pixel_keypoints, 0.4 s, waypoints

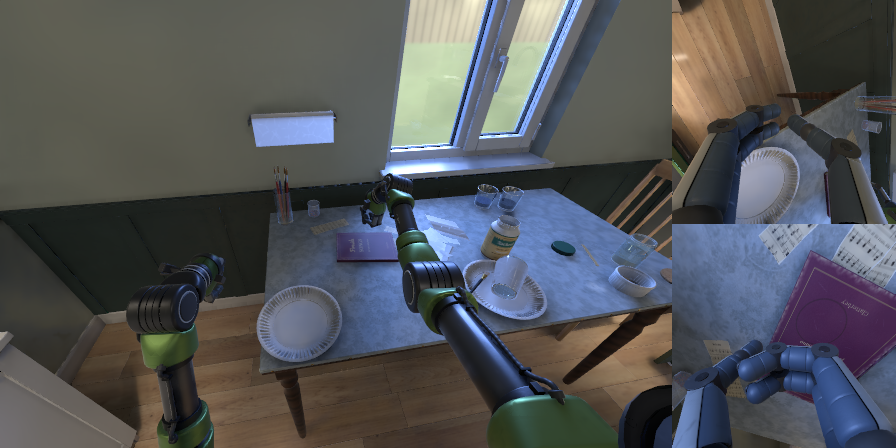R 126 9 975, -9 73 68, 48 63 -61, 0, tips 0 -33 145, 12 -22 98, -12 -22 98. L -297 143 645, -19 33 92, 24 -90 37, 7, tips 0 13 145, 12 -12 147, -12 -12 147. Camera 1398, 0 -80 -60

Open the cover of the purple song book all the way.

R538466504530500507535508500t500500500i500500500m500500500 L367574499382578497379590502t500500500i500500501m500500501
